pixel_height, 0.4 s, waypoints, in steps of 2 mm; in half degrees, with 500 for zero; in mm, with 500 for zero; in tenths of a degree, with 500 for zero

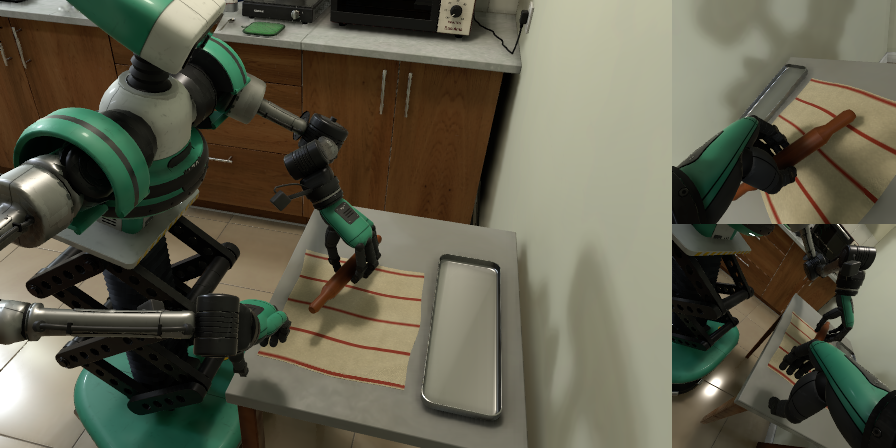R -111 655 559, 1 100 7, 23 -7 97, 44, tips 15 17 124, 21 76 125, 4 76 125, -12 77 122, -28 79 109. L 42 663 768, 0 100 -1, -84 1 55, 25, tips 15 -27 124, 21 -67 125, 4 -68 125, -13 -67 122, -28 -65 109. Base. Camera 1505, 2 59 81, 100 -3 0

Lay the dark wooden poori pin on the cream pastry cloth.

R250352425500500500501t500500500i500500500m500500500r500500500l500500500 L332288413500471500485t500491498i500506499m500501500r500502500l500500500 B500500500
